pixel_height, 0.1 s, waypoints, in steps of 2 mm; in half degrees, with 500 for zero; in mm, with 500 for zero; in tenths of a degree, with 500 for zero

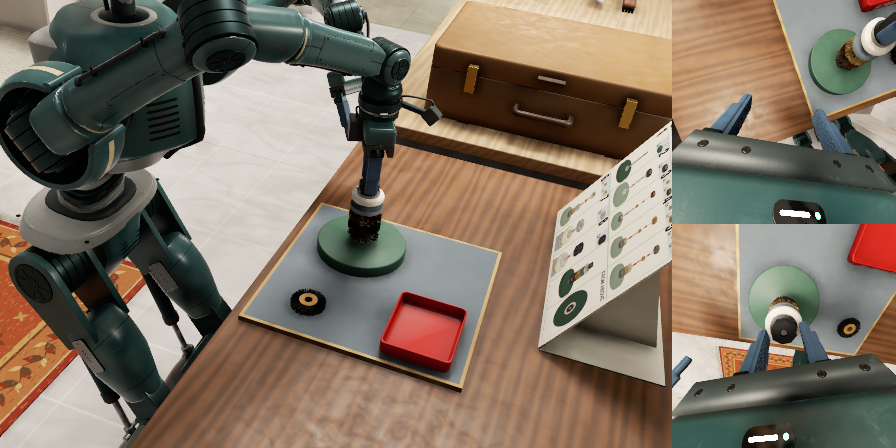R 110 616 1014, 0 100 0, 6 0 -100, 43. L 119 623 1212, 32 87 -38, -78 1 -63, 85. Base. Camera 1636, 5 57 82, 100 -8 0

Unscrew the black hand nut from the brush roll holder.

R369181507500501500469 L369128506500500500500 B500500500
